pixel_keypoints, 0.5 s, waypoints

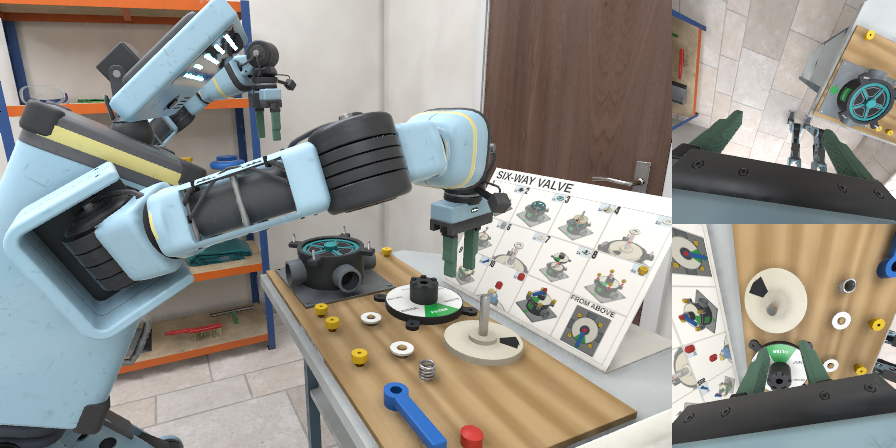R 219 74 782, 4 96 29, -80 20 -57, 42. L -187 -247 1229, 3 96 28, 48 23 -85, 110. Base. Camera 442, -3 -96 -28

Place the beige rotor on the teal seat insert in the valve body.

R652483456660579455635591461 L429299500
